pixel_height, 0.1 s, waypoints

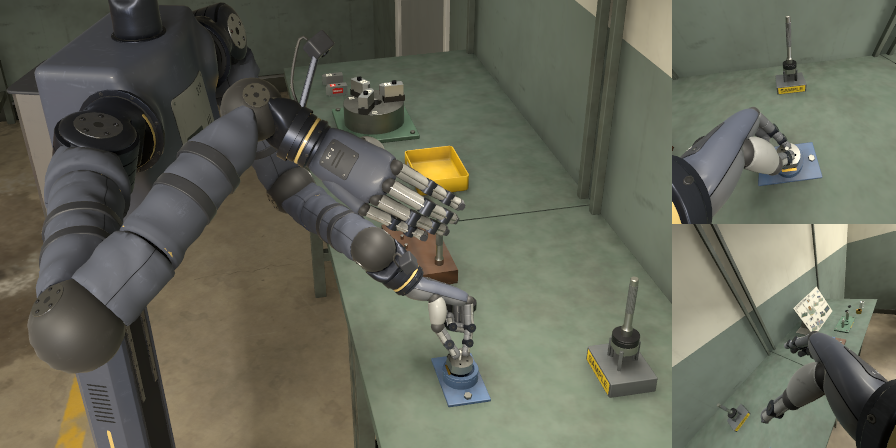R 79 517 908, 72 60 35, 46 -3 -89, 96, tips 15 -12 123, 21 106 124, 4 106 125, -13 107 122, -28 104 102. L 157 955 1133, 18 85 -49, -94 0 -34, 0, tips 16 -38 124, 16 -54 126, 7 -45 63, -10 -43 56, -22 -42 51. Base. Camera 1023, -3 53 85, 100 5 0

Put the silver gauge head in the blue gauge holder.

R424187506 L460350063505511495500t501489496i502511496m500500500r500500500l501501501 B501500500
